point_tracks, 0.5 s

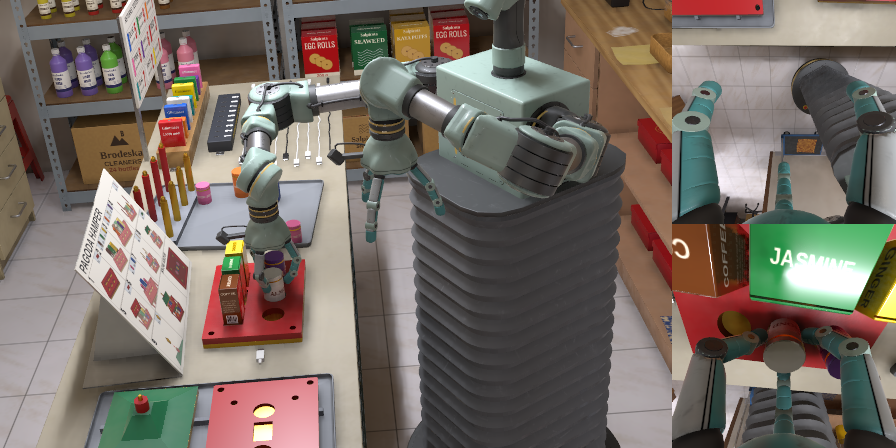R -132 115 1996, 8 87 48, 36 -48 80, 44, tips 0 -30 146, 27 16 147, -25 14 147. L 98 -20 1657, 8 87 49, -52 -38 77, 142, tips 0 82 147, 71 -41 147, -71 -41 147. Base. Camera 1124, -8 -87 -49
0: (265.2, 228.2, 1.938)
1: (265.5, 286.1, 1.971)
2: (278.2, 270.2, 2.022)
3: (0.000, -0.030, 0.146)
4: (0.027, 0.016, 0.147)
5: (-0.025, 0.014, 0.147)
10: (387.5, 148.7, 1.598)
11: (366.0, 194.8, 1.719)
12: (418.7, 229.4, 1.594)
13: (0.000, 0.082, 0.147)
14: (0.071, -0.041, 0.147)
15: (-0.071, -0.041, 0.147)
base: (0.000, 0.000, 0.000)

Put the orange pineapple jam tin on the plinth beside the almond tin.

0: (262.3, 209.4, 1.925)
1: (261.7, 269.3, 1.954)
2: (276.4, 251.3, 2.012)
3: (0.000, -0.035, 0.146)
4: (0.030, 0.018, 0.147)
5: (-0.030, 0.017, 0.147)
10: (387.6, 148.6, 1.598)
11: (366.0, 194.7, 1.719)
12: (418.7, 229.3, 1.594)
